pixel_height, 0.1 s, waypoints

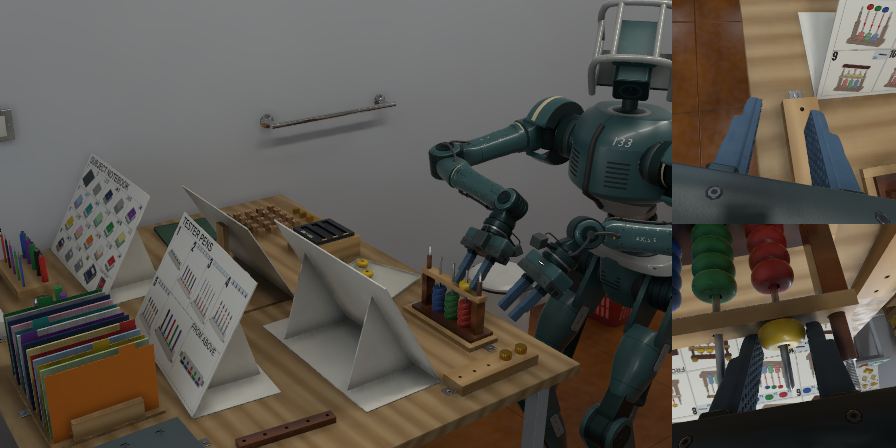R 292 861 1727, -52 71 -47, 66 -1 -75, 35. L 338 797 1477, -69 70 -19, -28 -1 96, 35. Base. Camera 994, 0 38 92, 100 1 0

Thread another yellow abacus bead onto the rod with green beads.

R469277138 L509308198 B500499500
